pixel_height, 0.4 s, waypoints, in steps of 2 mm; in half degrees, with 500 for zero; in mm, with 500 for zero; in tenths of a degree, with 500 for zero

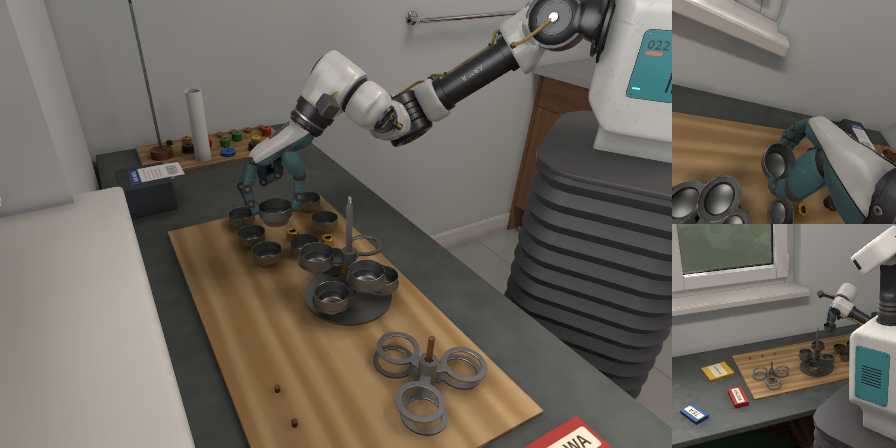R -102 379 681, 1 98 -18, -100 -1 -6, 48, tips 15 15 124, 24 78 125, 6 77 125, -10 43 56, -22 42 51. Base. Camera 1320, 0 52 85, 100 0 0

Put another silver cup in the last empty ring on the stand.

R332211463501500499485t500511499i500494499m500494498r500500500l500500500 B500500500
